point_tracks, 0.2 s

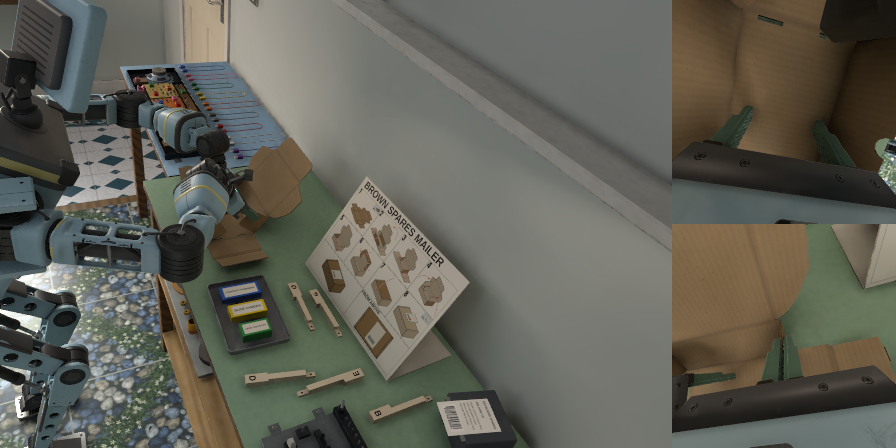R -235 -25 1538, 48 47 74, 44 60 -67, 3. L -354 -40 1621, -4 89 45, -89 17 -43, 83. Base. Camera 1017, 14 -78 -61
0: (225.3, 192.6, 1.450)
1: (250.7, 212.0, 1.546)
2: (253.5, 216.7, 1.531)
10: (213.9, 172.1, 1.567)
11: (198.9, 212.6, 1.599)
12: (233.0, 207.0, 1.643)
base: (0.000, 0.000, 0.000)

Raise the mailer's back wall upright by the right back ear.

0: (211.9, 201.6, 1.448)
1: (242.0, 216.3, 1.543)
2: (244.9, 221.6, 1.526)
10: (214.8, 177.7, 1.580)
11: (199.1, 217.6, 1.610)
12: (233.0, 212.3, 1.656)
base: (0.000, 0.000, 0.001)
